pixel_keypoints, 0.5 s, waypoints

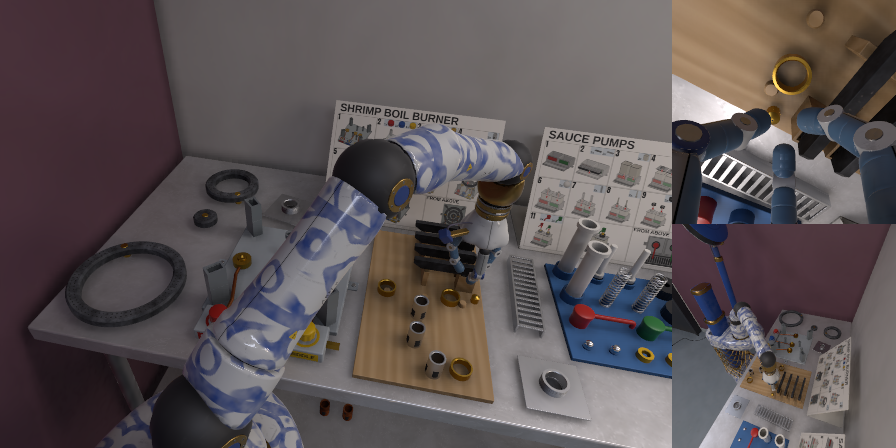R 271 95 869, -6 79 62, 14 -60 78, 23, tips 0 -19 146, 17 10 147, -17 10 147. Base. Camera 701, 6 -78 -62

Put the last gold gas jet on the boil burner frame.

R660518514646594517640574511t500500500i500500500m500500500 B500501500
